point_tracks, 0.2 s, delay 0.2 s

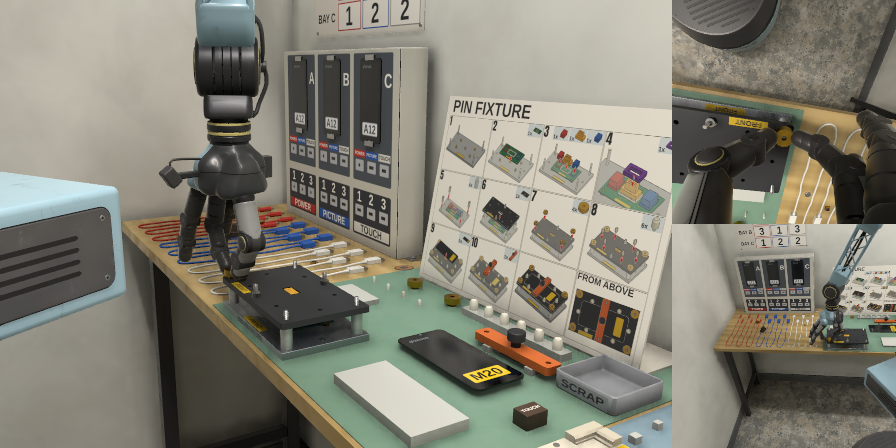R -150 56 959, -2 96 26, -60 -22 77, 16, tips 0 -20 174, 30 96 176, 0 19 177, -30 96 176. Base. Camera 350, 0 -97 -23
0: (229.4, 180.4, 0.928)
1: (237.4, 265.1, 0.945)
2: (225.7, 258.5, 0.973)
3: (0.000, -0.020, 0.174)
4: (0.030, 0.096, 0.176)
5: (0.000, 0.019, 0.177)
6: (-0.030, 0.096, 0.176)
base: (0.000, 0.000, 0.000)

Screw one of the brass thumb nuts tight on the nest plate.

0: (228.6, 181.1, 0.927)
1: (232.8, 264.6, 0.950)
2: (230.2, 260.1, 0.969)
3: (0.000, 0.011, 0.158)
5: (0.000, -0.029, 0.146)
6: (-0.030, 0.095, 0.176)
